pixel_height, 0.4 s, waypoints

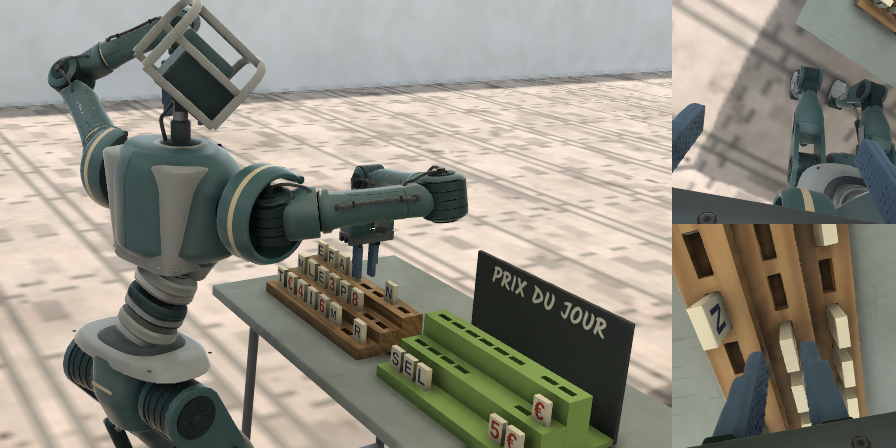R 93 701 1854, 0 100 0, -86 0 -51, 25. L -328 412 2051, 0 100 1, 75 0 -66, 110. Base. Camera 846, 1 31 95, 100 -4 0

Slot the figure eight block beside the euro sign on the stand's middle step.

R357290092501500500500 L184114434 B500500500
